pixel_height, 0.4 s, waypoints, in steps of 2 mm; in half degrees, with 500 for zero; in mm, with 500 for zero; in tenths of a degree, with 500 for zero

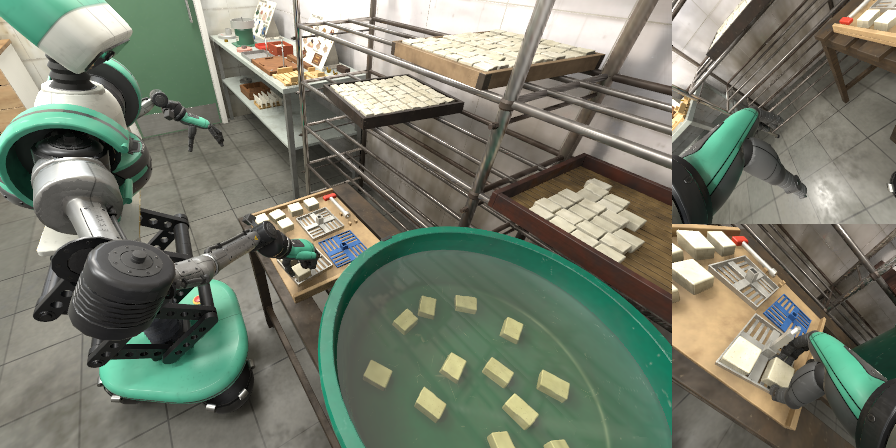R -97 677 587, 0 100 0, 79 0 61, 39, tips 15 20 124, 23 74 125, 6 74 126, -10 41 62, -21 40 56. L -509 577 1129, 0 100 0, -91 0 -42, 96, tips 15 12 123, 21 -106 124, 4 -106 125, -13 -107 122, -28 -104 102. Base. Camera 1390, 0 66 75, 100 0 0

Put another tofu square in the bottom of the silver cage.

R300268354500500500504t500499500i500503500m500502500r500500500l500500500 L205145407 B500500500
